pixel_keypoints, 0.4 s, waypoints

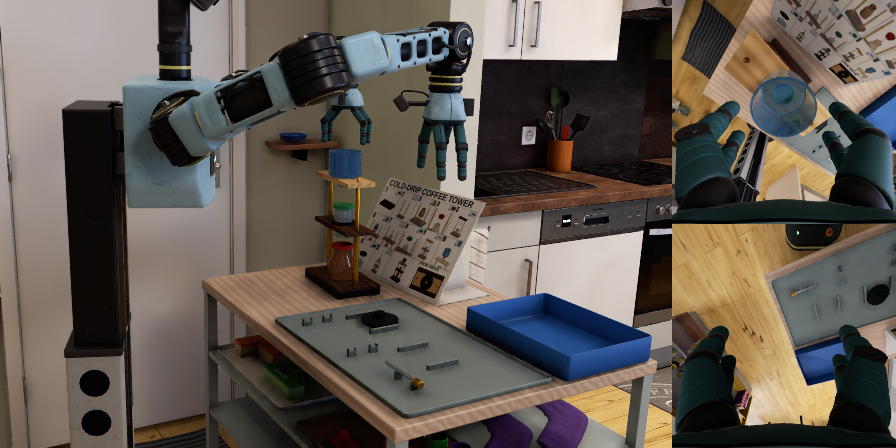R 188 -102 1431, -3 97 23, -17 -23 96, 112, tips 19 -66 131, 19 66 131, -19 66 131, -19 -66 131. L 27 -231 2146, -2 97 22, 94 10 -33, 93, tips 19 55 131, 19 -54 131, -19 -54 131, -19 54 131. Base. Camera 1509, 3 -97 -23

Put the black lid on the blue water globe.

R607313500t500500500i500500500m500500500r500500500 L512303492528372493494369491t500490500i500509500m500509500r500491500 B500500500
